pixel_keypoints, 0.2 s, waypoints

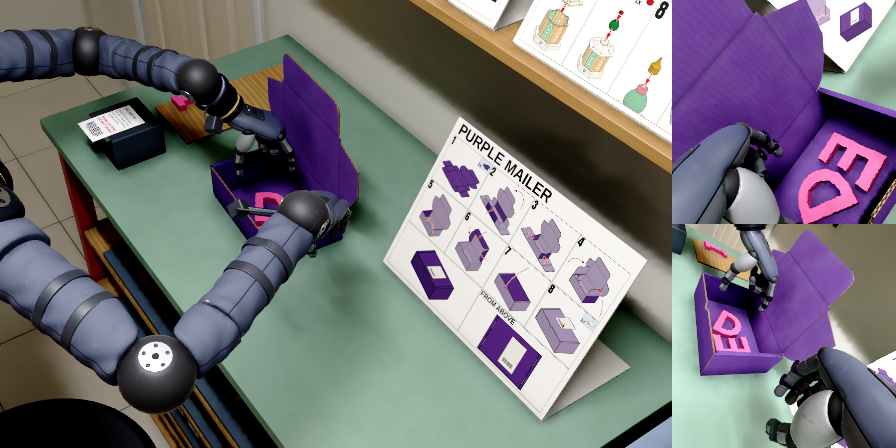R -35 27 1522, 4 62 78, 18 -77 61, 24, tips 15 28 125, 21 66 125, 4 66 125, -12 67 121, -28 69 109. L -129 -104 1735, 1 74 67, -99 11 -10, 56, tips 15 2 124, 15 -94 126, 6 -43 74, -10 -40 66, -21 -39 60. Base. Camera 1182, -1 -75 -67

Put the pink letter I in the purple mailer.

R473451500t500501500i500500500m500500499r500499500l500500500 L417310509400391510442388507t500501500m500500499r500500500l500500498 B500500500
